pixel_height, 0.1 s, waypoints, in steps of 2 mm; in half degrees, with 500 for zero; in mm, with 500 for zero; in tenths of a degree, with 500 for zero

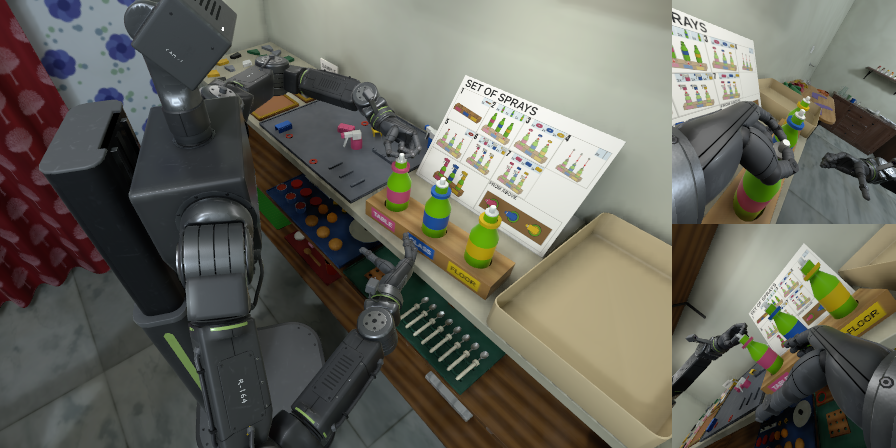R 80 633 560, -34 0 94, 94 0 34, 81, tips 13 -10 103, 18 89 104, 3 90 105, -11 90 102, -24 88 86. L 133 553 754, -14 40 -91, -99 0 15, 5, tips 15 -26 90, 15 -49 92, 5 -38 53, -8 -35 47, -18 -34 43. Base. Camera 1569, -3 71 70, 100 4 0

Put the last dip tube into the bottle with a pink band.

R384244468500499500500t500500500i500500500 L402156512500500500514t499511500i499487500m500501505r500501503l500500501 B500500500
